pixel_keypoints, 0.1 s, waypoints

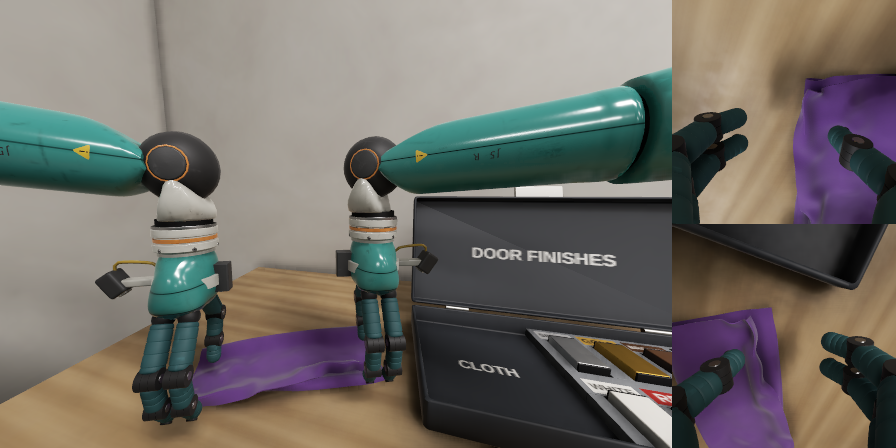R 46 165 299, 0 99 11, 11 11 -99, 60, tips 0 -40 146, 12 37 147, -12 37 147. L -159 175 258, 1 99 10, -13 -10 99, 64, tips 0 44 146, 12 -37 147, -12 -37 147. Base. Camera 267, 0 -99 -13

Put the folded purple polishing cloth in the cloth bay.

R518545492518651491514707508t500501500i500501499m500500500 L380556592403669561362733607t500495500i500499500m500499500 B500500500
